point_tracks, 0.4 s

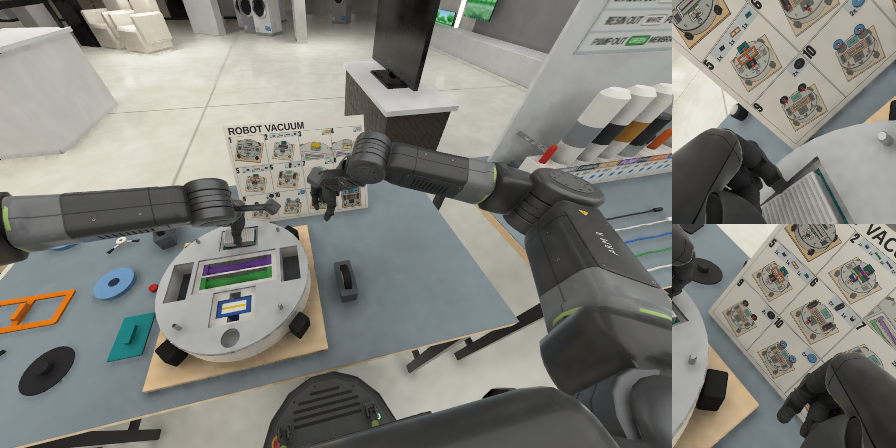R -37 -34 582, -13 73 67, -57 -61 55, 19, tips 15 23 124, 15 70 126, 7 44 74, -10 40 66, -22 39 60. L -252 26 589, -16 70 70, 21 72 -67, 26, tips 15 -18 124, 15 -73 125, 6 -45 62, -11 -43 56, -22 -41 51. Base. Head -11 46. Camera 1380, 1 -67 -75
0: (325.6, 168.5, 0.501)
1: (324.9, 214.1, 0.571)
2: (316.8, 205.5, 0.592)
3: (0.015, 0.023, 0.124)
4: (0.015, 0.070, 0.126)
5: (0.007, 0.044, 0.074)
6: (-0.010, 0.040, 0.066)
7: (-0.022, 0.039, 0.060)
10: (231.9, 197.4, 0.505)
11: (238.4, 239.6, 0.574)
12: (239.7, 226.5, 0.605)
13: (0.015, -0.018, 0.124)
14: (0.015, -0.073, 0.125)
15: (0.006, -0.045, 0.062)
16: (-0.011, -0.043, 0.056)
17: (-0.022, -0.041, 0.051)
base: (0.000, 0.000, 0.000)
head: (-0.201, 0.800)

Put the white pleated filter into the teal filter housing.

0: (325.5, 168.5, 0.501)
1: (324.9, 214.2, 0.571)
2: (316.8, 205.5, 0.592)
4: (0.015, 0.070, 0.125)
6: (-0.010, 0.040, 0.067)
7: (-0.021, 0.039, 0.059)
10: (232.0, 197.8, 0.506)
11: (238.4, 240.3, 0.573)
12: (239.9, 226.3, 0.606)
13: (0.015, -0.015, 0.124)
14: (0.015, -0.076, 0.126)
17: (-0.021, -0.042, 0.052)
